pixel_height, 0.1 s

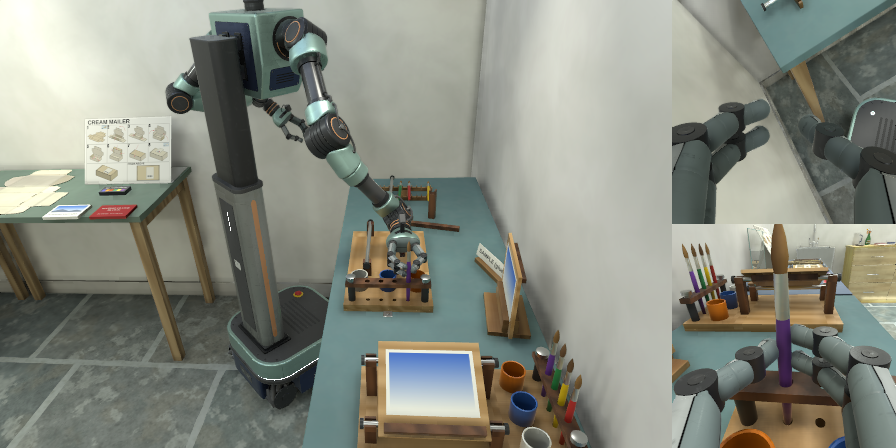R 142 650 936, 0 11 -99, -100 -1 0, 5, tips 0 -11 145, 12 11 146, -12 11 146. L -178 575 1838, 70 70 -17, -53 34 -77, 22, tips 0 20 146, 12 -19 147, -12 -19 146. Base. Camera 767, -3 48 88, 100 6 0

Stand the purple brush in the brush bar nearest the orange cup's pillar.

R407271105500500500495t500518491i500485493m500484493 L301135192500500500499t500500500i500500500m500500500 B500500500
